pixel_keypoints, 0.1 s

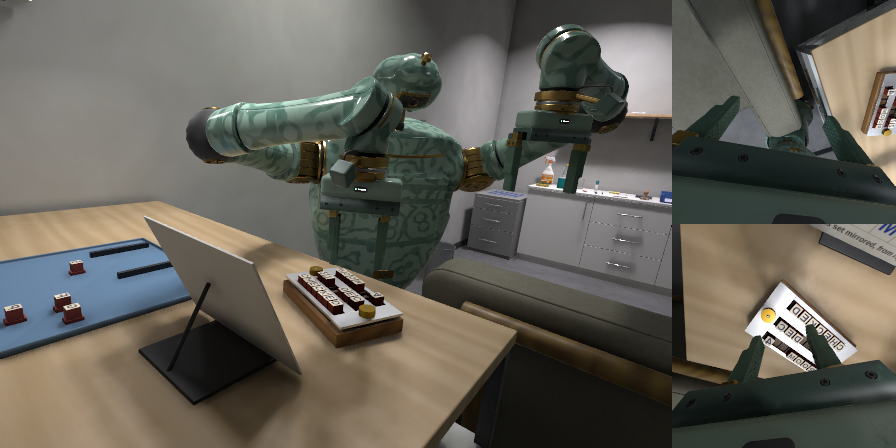R 30 51 559, -7 97 24, -99 -10 12, 55. L 354 -67 648, -7 97 25, -98 -2 -20, 110. Base. Camera 301, 6 -97 -24

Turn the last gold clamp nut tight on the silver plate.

R494402547521521550457513541 L716333500669439500734443500 B500500500
